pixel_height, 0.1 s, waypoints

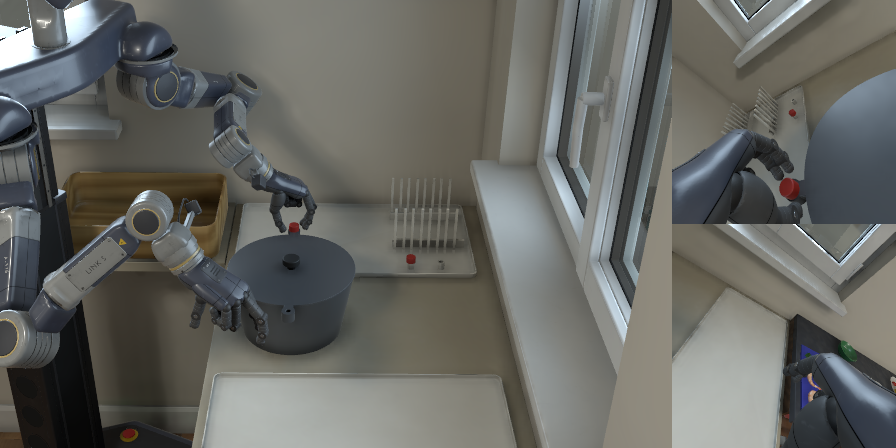R -171 950 1248, 0 100 0, 96 0 -26, 96, tips 15 -13 123, 24 106 124, 6 106 125, -10 40 66, -21 39 60. L -83 1048 1747, 6 100 1, -94 6 -34, 32, tips 15 -23 124, 24 -70 125, 6 -70 126, -10 -41 62, -21 -39 56. Base. Camera 1206, 0 51 86, 100 -1 0

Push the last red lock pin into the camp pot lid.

R228327257501501500500t500500500i500500500m500500500r500500500l500500500 L292211188500500499499t500500500i500501500m500500500r500500503l501500503 B500500500
